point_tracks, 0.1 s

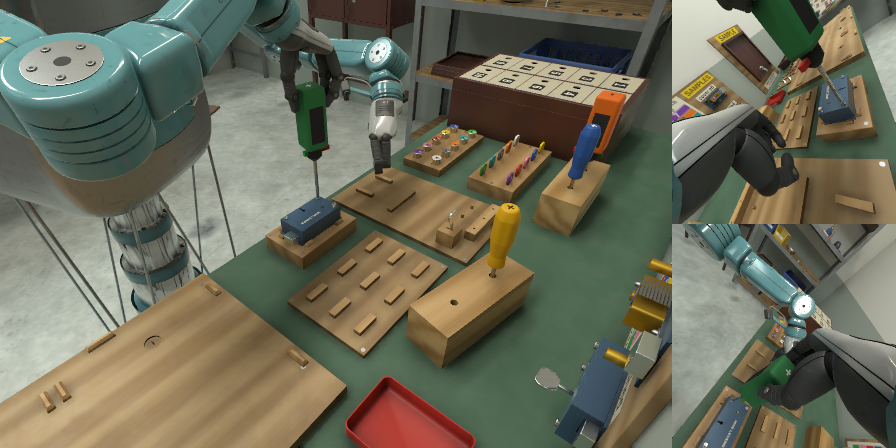R -39 -204 686, 4 79 61, 73 -44 52, 34, tips 26 19 125, 19 69 125, 3 67 124. L 83 -100 810, 2 90 44, 6 -44 89, 4, tips 17 -33 106, 18 -61 108, 7 -43 74. Base. Camera 1317, -3 -79 -61
0: (305.3, 20.5, 0.613)
1: (299.0, 104.3, 0.672)
2: (323.8, 94.9, 0.700)
3: (0.026, 0.019, 0.125)
4: (0.019, 0.069, 0.125)
5: (0.003, 0.067, 0.124)
10: (379.3, 109.0, 0.756)
11: (377.3, 169.5, 0.820)
12: (377.7, 173.6, 0.799)
13: (0.017, -0.033, 0.106)
14: (0.018, -0.061, 0.108)
15: (0.007, -0.043, 0.074)
base: (0.000, 0.000, 0.000)

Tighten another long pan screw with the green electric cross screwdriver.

0: (305.2, 17.4, 0.611)
1: (303.4, 100.5, 0.673)
2: (319.5, 93.4, 0.695)
3: (0.029, 0.056, 0.112)
4: (0.019, 0.046, 0.117)
5: (0.004, 0.058, 0.121)
10: (379.0, 108.9, 0.756)
11: (377.0, 169.4, 0.820)
12: (377.4, 173.6, 0.799)
15: (0.006, -0.043, 0.074)
